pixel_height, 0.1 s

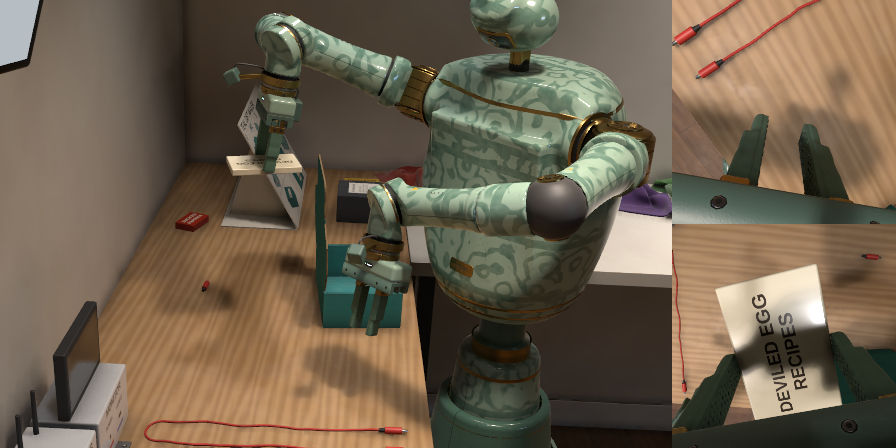R -106 510 1574, -17 98 -4, -24 0 97, 78. L 79 730 1368, -17 97 -18, -69 1 72, 28. Base. Camera 874, 2 37 93, 100 -4 0

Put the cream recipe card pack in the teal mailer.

R264157363500500500497 L364324143500500500500 B499500500
